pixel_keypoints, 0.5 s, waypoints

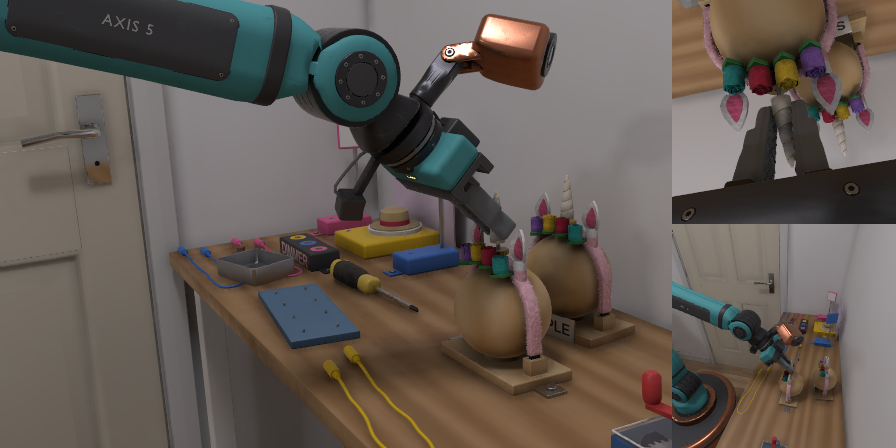R 160 -1 833, 69 59 42, -40 -17 90, 14. Base. Camera 352, -6 -97 -23

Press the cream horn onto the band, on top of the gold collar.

R581395501663508509651503494 B500500500
